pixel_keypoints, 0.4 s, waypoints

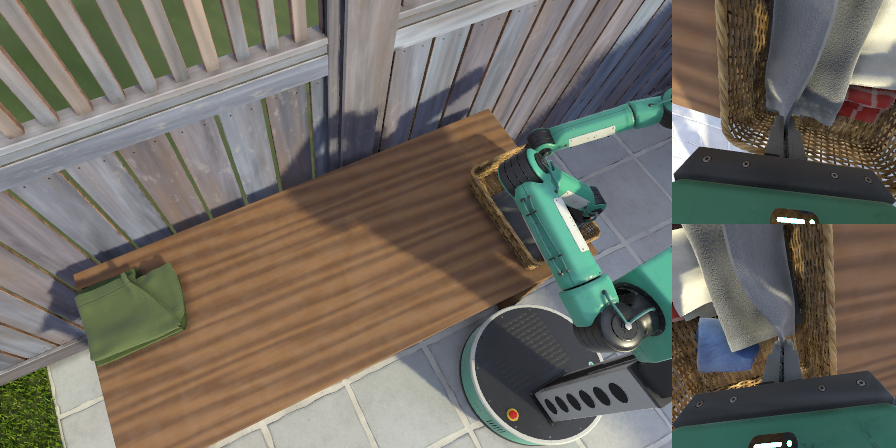R 599 -138 1637, -20 55 81, -88 27 -40, 3. L 706 46 1560, -20 54 82, 87 -28 40, 3. Base. Camera 2326, 1 -43 -90

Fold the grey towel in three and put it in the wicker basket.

R692404508673438504671440506 L736489511714518507711520509 B500500500
